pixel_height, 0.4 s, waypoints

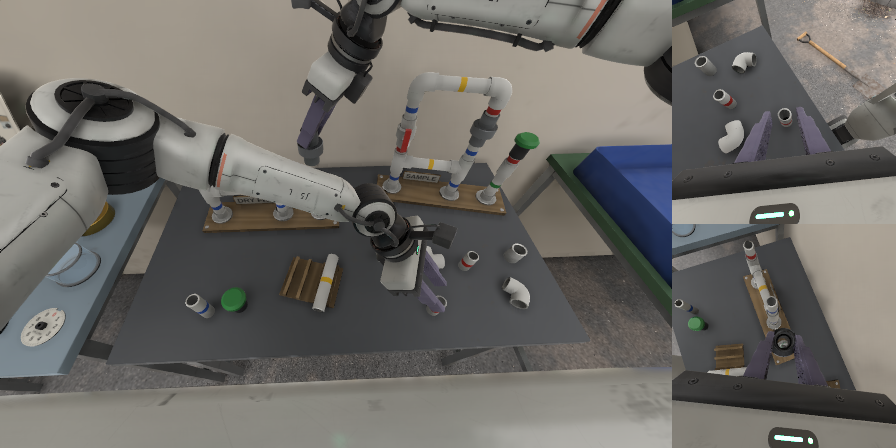R -51 297 429, -41 89 19, 44 1 90, 33. L 201 484 177, 59 79 -19, -31 0 -95, 42. Base. Head -2 54. Camera 571, 0 81 58, 100 0 0

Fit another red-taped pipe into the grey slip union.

R287123293501502501490 L437293088 B500500500
